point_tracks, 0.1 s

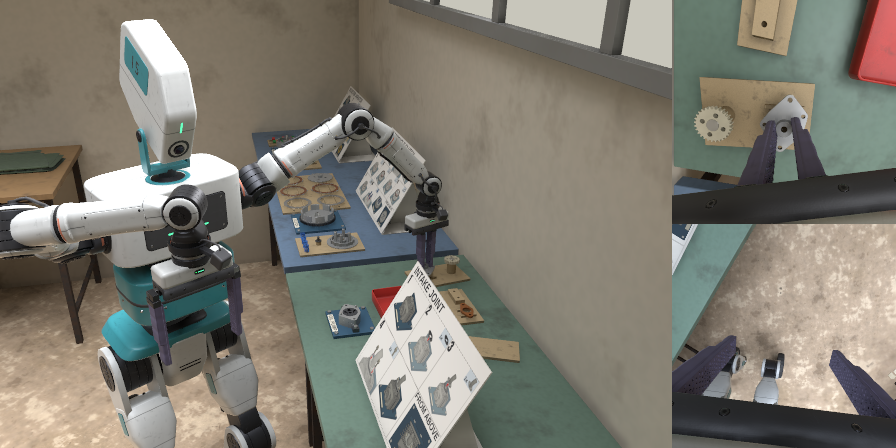R -238 208 1109, 2 91 42, -78 27 -56, 128. L 270 120 1890, 2 91 41, -86 23 -45, 21. Base. Camera 1756, -2 -91 -42
0: (193.8, 281.4, 1.059)
1: (237.4, 324.8, 1.151)
2: (162.4, 356.4, 1.067)
10: (425.6, 226.6, 1.840)
11: (418.7, 264.2, 1.881)
12: (429.3, 260.8, 1.899)
base: (0.000, 0.000, 0.000)

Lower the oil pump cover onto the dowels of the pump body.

0: (193.6, 281.5, 1.059)
1: (237.2, 324.9, 1.150)
2: (162.2, 356.5, 1.067)
10: (423.1, 217.1, 1.814)
11: (418.9, 254.7, 1.858)
12: (423.6, 252.7, 1.870)
